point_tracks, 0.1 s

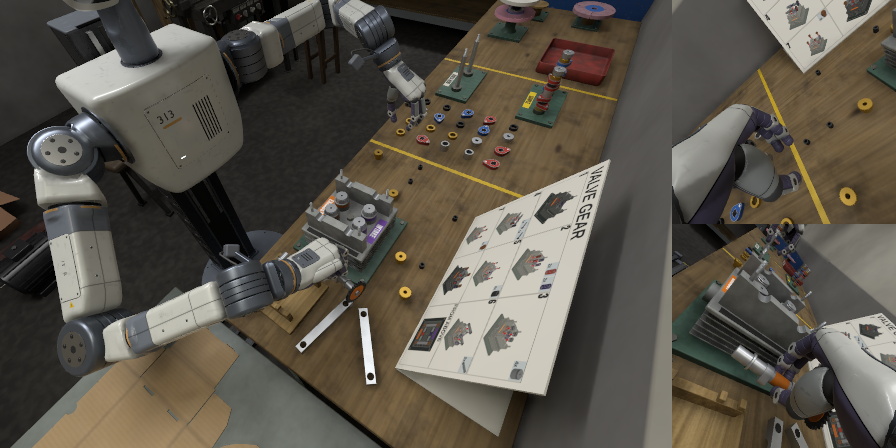R -8 94 658, 37 43 82, 63 -77 11, 11, tips 15 34 124, 23 61 125, 6 60 125, -10 40 59, -21 40 54. L 173 -268 834, 6 59 80, -80 -45 39, 33, tips 15 -23 125, 24 -71 126, 6 -70 125, -10 -40 66, -22 -39 60. Camera 657, -6 -59 -80
0: (305.1, 247.3, 0.559)
1: (326.5, 274.6, 0.657)
2: (336.0, 262.8, 0.660)
3: (0.015, 0.034, 0.124)
4: (0.023, 0.061, 0.125)
5: (0.006, 0.060, 0.125)
6: (-0.010, 0.040, 0.059)
7: (-0.021, 0.040, 0.054)
10: (407.1, 75.6, 0.737)
11: (392.7, 116.7, 0.844)
12: (410.6, 123.3, 0.823)
13: (0.015, -0.023, 0.125)
14: (0.024, -0.071, 0.126)
15: (0.006, -0.070, 0.125)
16: (-0.010, -0.040, 0.066)
17: (-0.022, -0.039, 0.060)

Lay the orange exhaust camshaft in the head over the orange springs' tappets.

0: (305.1, 232.6, 0.539)
1: (326.5, 265.1, 0.634)
2: (334.1, 258.4, 0.635)
3: (0.018, 0.063, 0.111)
4: (0.021, 0.046, 0.119)
5: (0.005, 0.046, 0.118)
6: (-0.010, 0.041, 0.058)
7: (-0.021, 0.040, 0.053)
10: (406.9, 75.5, 0.737)
11: (392.6, 116.6, 0.844)
12: (410.5, 123.2, 0.823)
16: (-0.010, -0.040, 0.065)
17: (-0.021, -0.039, 0.059)
